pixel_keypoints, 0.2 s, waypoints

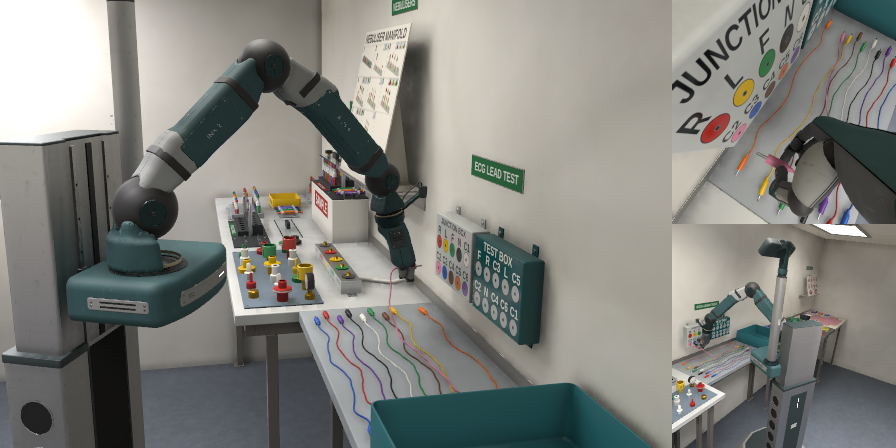R 159 106 1570, 13 54 83, 16 81 -56, 1, tips 17 34 106, 19 56 108, 7 44 65. Base. Camera 575, 0 -98 -22

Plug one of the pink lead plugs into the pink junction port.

R569530499571567498572574500t500505498i501494497m500500498
